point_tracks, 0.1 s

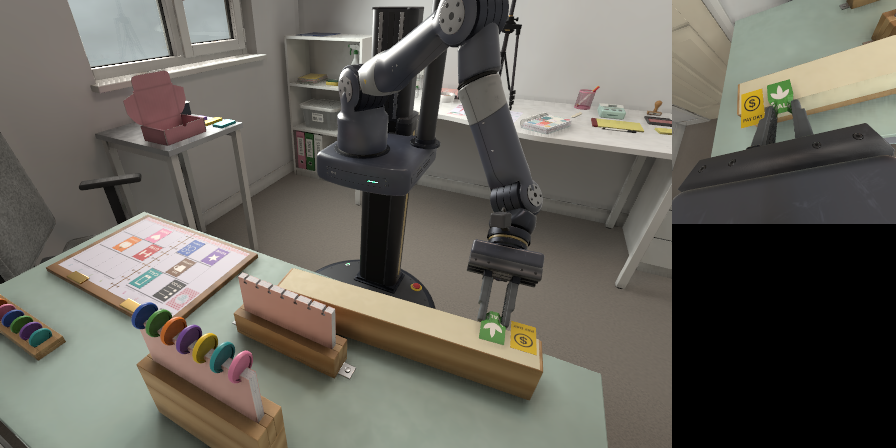R 257 152 582, -33 88 -33, -91 -21 35, 24. Base. Camera 1293, -1 -85 -53
0: (505.3, 249.4, 0.622)
1: (507.0, 320.3, 0.574)
2: (478.6, 312.2, 0.590)
base: (0.000, 0.000, 0.000)

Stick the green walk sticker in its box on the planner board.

0: (505.3, 249.2, 0.622)
1: (507.2, 320.0, 0.574)
2: (478.7, 312.0, 0.589)
